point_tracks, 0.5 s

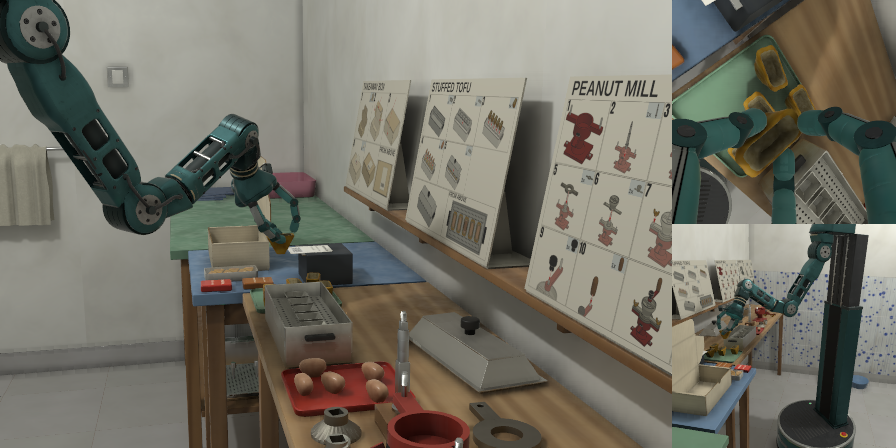R -111 17 1549, 53 81 25, 57 -12 -81, 30, tips 0 -25 152, 19 11 151, -21 12 152. Base. Camera 1259, 0 -98 -19
0: (251.4, 184.8, 1.519)
1: (276.8, 232.4, 1.569)
2: (288.8, 229.9, 1.529)
3: (0.000, -0.025, 0.152)
4: (0.019, 0.011, 0.151)
5: (-0.021, 0.012, 0.152)
base: (0.000, 0.000, 0.000)

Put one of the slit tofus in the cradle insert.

0: (261.5, 199.7, 1.407)
1: (288.5, 250.3, 1.458)
2: (301.5, 248.1, 1.420)
3: (0.000, -0.023, 0.152)
4: (0.019, 0.011, 0.152)
5: (-0.020, 0.011, 0.152)
